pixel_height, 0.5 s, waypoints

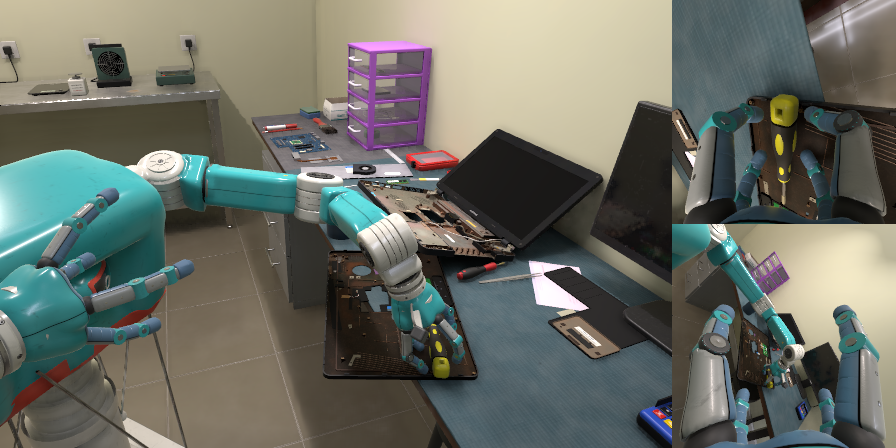R -210 259 394, 44 7 90, 89 -20 -42, 126, tips 0 -73 123, 72 0 123, 0 72 123, -72 0 123. L 163 537 565, 42 91 -8, -68 25 -69, 62, tips 0 38 123, 37 0 123, 0 -38 123, -37 0 123. Camera 564, 0 47 88, 100 0 0

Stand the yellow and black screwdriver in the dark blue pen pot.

R129265305 L436351024500501500489t500495500i495500500m500505500r506500500
